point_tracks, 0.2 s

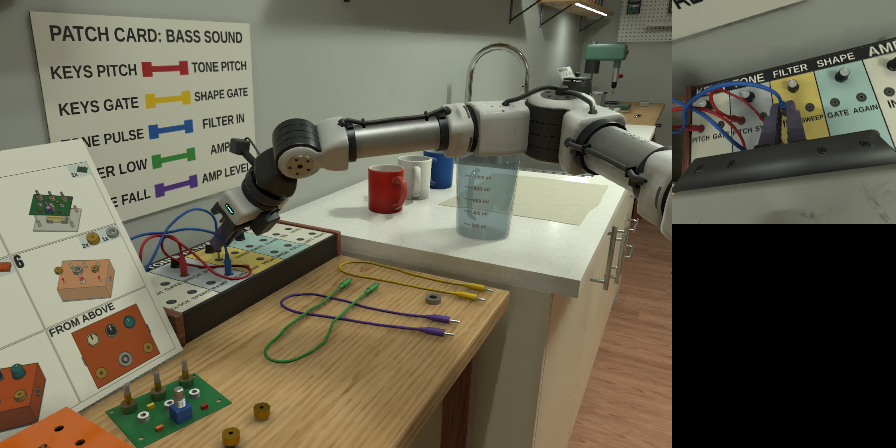R -184 26 888, -58 58 57, 52 -26 81, 9. Base. Camera 342, 0 -95 -30
0: (258.6, 193.5, 0.820)
1: (214.8, 241.8, 0.877)
2: (227.2, 236.6, 0.900)
base: (0.000, 0.000, 0.000)

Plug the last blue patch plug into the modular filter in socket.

0: (258.8, 196.8, 0.822)
1: (216.9, 243.9, 0.882)
2: (225.5, 240.3, 0.898)
